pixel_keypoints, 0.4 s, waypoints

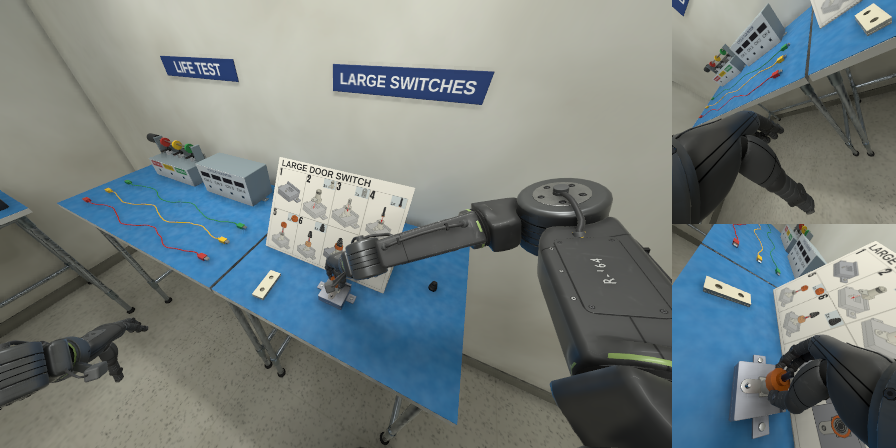R 2 151 599, 1 77 64, -48 -56 68, 24, tips 12 22 104, 20 58 105, 5 57 105, -8 34 50, -18 33 45. L -449 278 491, 1 76 65, 17 64 -75, 81, tips 13 10 103, 18 -89 104, 3 -90 105, -11 -90 102, -24 -88 86. Base. Head -10 40. Camera 564, -1 -76 -65

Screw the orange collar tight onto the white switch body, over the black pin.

R499537501497590509500576495t503517495i499491498m500492497r500501498l500501498 L256650500283727501306653500 B500500500 E500500
